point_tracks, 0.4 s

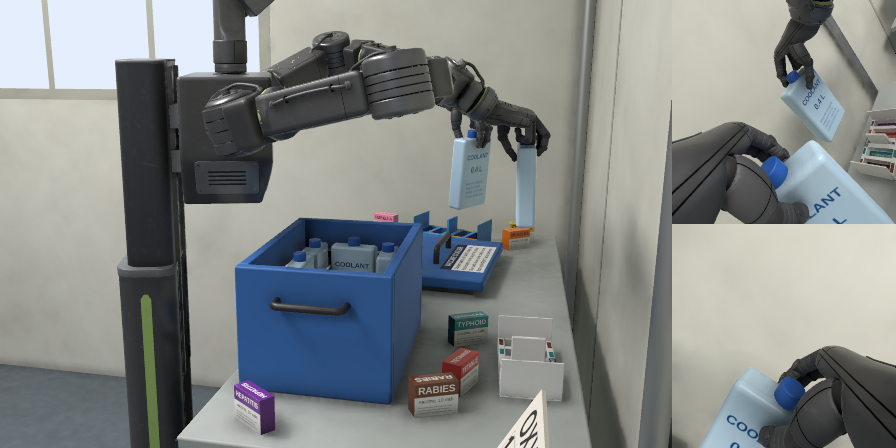R 355 -134 1390, 34 86 38, 93 -25 -26, 30, tips 13 17 104, 20 60 105, 5 59 104, -9 35 47, -18 35 43. L 289 -169 1580, 17 98 5, -68 8 73, 30, tips 12 -16 104, 20 -59 105, 5 -59 105, -8 -36 47, -19 -36 42. Base. Camera 580, 0 -97 -23
0: (509.4, 91.4, 1.345)
1: (512.3, 155.0, 1.396)
2: (539.2, 147.5, 1.383)
3: (0.013, 0.017, 0.104)
4: (0.020, 0.060, 0.105)
5: (0.005, 0.059, 0.104)
6: (-0.009, 0.035, 0.047)
7: (-0.018, 0.035, 0.043)
10: (462.5, 86.8, 1.575)
11: (462.1, 145.0, 1.599)
12: (481.3, 141.2, 1.562)
13: (0.012, -0.016, 0.104)
14: (0.020, -0.059, 0.105)
15: (0.005, -0.059, 0.105)
16: (-0.008, -0.036, 0.047)
17: (-0.019, -0.036, 0.042)
base: (0.000, 0.000, 0.000)

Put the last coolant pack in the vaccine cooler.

0: (504.0, 88.2, 1.345)
1: (511.6, 150.6, 1.395)
2: (530.4, 145.2, 1.385)
3: (0.016, 0.043, 0.096)
4: (0.019, 0.047, 0.102)
5: (0.005, 0.050, 0.101)
6: (-0.009, 0.036, 0.047)
7: (-0.018, 0.035, 0.042)
10: (458.1, 84.3, 1.575)
11: (460.8, 141.9, 1.594)
12: (474.2, 139.1, 1.568)
13: (0.015, -0.044, 0.095)
14: (0.019, -0.047, 0.102)
15: (0.005, -0.047, 0.101)
16: (-0.008, -0.036, 0.046)
17: (-0.018, -0.036, 0.042)
base: (-0.064, 0.020, 0.002)
